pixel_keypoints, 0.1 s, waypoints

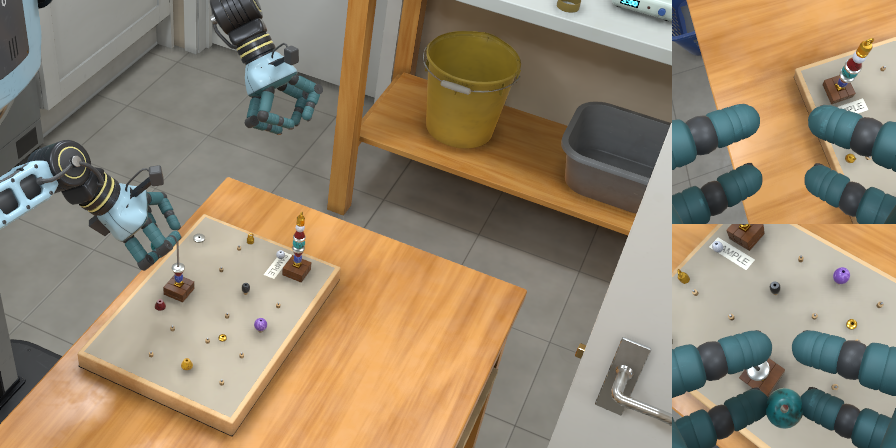R -243 30 1501, 63 49 60, 17 67 -73, 9, tips 19 -13 107, 19 12 107, -19 16 109, -19 -16 109. L -65 -152 1632, 44 89 13, -71 43 -56, 22, tips 19 19 109, 19 -19 109, -19 -19 109, -19 19 109. Base. Camera 2086, 8 -74 -67

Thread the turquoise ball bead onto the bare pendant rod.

R300447514358498513359516513t500500500i500500500m500496498r500504498 L428262501450369499470353501t500500500i500500500m500501500r500500500 B500500500
